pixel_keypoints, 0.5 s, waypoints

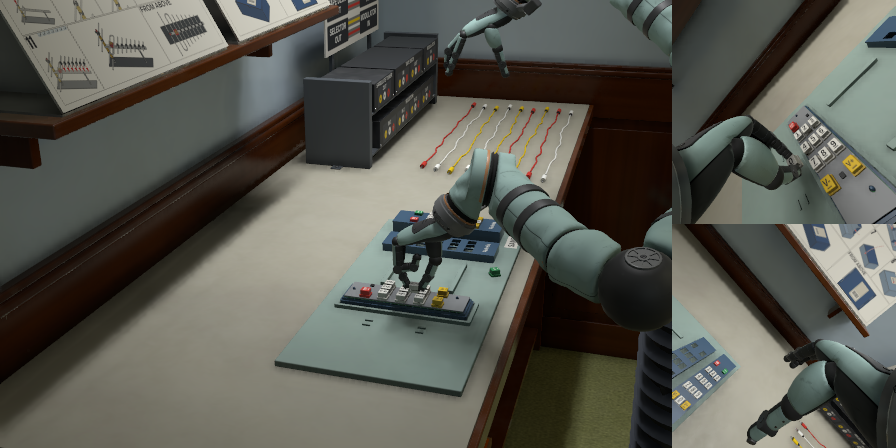R 250 -272 1586, 2 93 37, -95 -9 28, 81, tips 13 -10 103, 18 89 104, 3 90 105. L 114 85 1304, -2 93 38, 95 13 -27, 3, tips 13 -27 104, 13 -50 105, 6 -37 57. Base. Camera 1429, -2 -93 -37

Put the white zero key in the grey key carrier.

R641168500 L607475519609588519597585518t501494498i501506498m500500500 B500500500
